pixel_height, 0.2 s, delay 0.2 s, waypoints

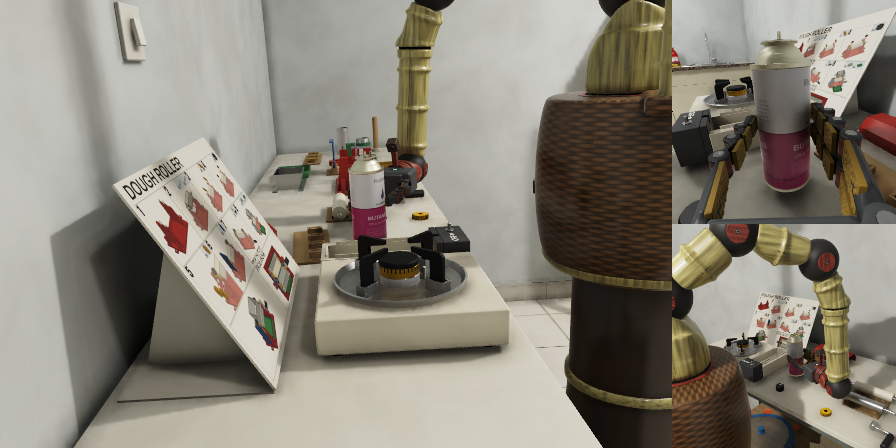R 54 263 1109, -39 3 -92, -92 0 39, 66. Base. Camera 371, -2 27 96, 100 7 0

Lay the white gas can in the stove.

R371187134519475498491 B500500500
